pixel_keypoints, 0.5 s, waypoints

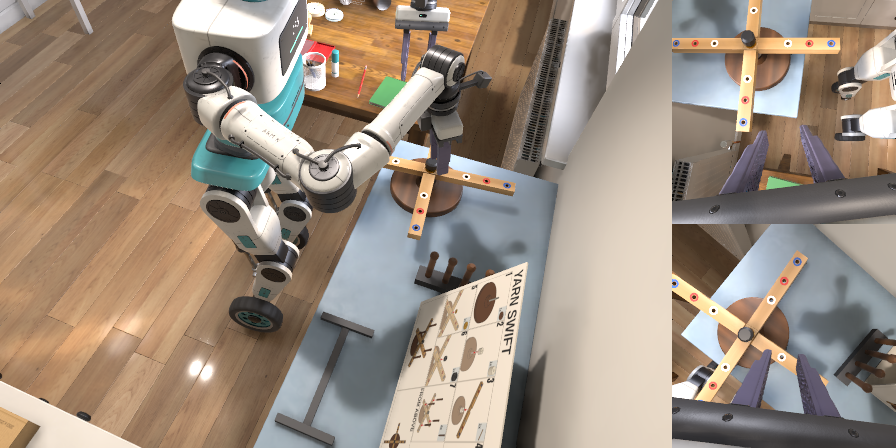R 230 -140 1066, 15 55 82, 17 80 -57, 37. L 208 -391 1263, -3 84 55, -99 -8 6, 48. Base. Camera 1810, 1 -58 -81

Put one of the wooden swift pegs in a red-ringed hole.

R592407430600448431604475432 L582205500563276500589278500 B500500500
